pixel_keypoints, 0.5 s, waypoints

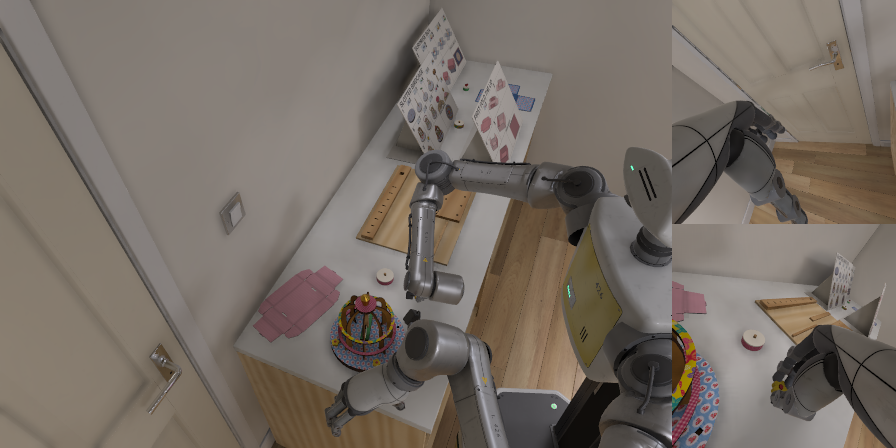R 242 206 1461, -7 64 77, -3 -77 64, 9, tips 16 36 134, 25 62 135, 6 61 134, -11 46 60. L 57 340 909, 7 68 73, 97 -21 10, 104, tips 9 10 133, 25 -112 135, 6 -113 135, -11 -113 131. Base. Camera 1310, -7 -68 -73

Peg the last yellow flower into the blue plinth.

R578609485570645489571635485t497522492i498488495m500490496r500499501 L528730499562762499497787500 B500500500
